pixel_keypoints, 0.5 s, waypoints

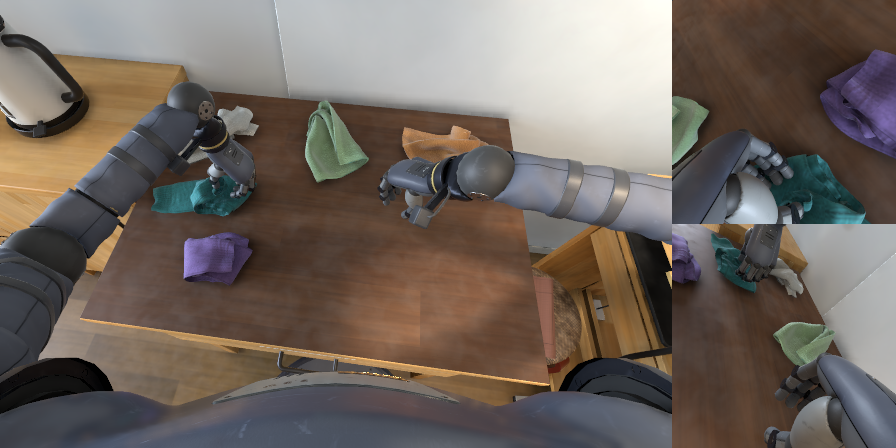R 121 -36 646, 0 47 88, -67 -66 35, 30, tips 15 25 125, 21 69 126, 4 69 126, -12 70 122, -27 72 109. L -245 -80 734, -48 34 81, -86 -37 -35, 27, tips 15 -25 125, 21 -67 126, 4 -68 125, -13 -67 122, -27 -69 109. Base. Head 0 62. Camera 1456, 0 -47 -88

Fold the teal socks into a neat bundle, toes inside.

R572415500568483502552462499t500500500i500500500m500500500r500500500l500500500 L399399485377435489401448490t500502500i500497500m500497500r500496500l500496500
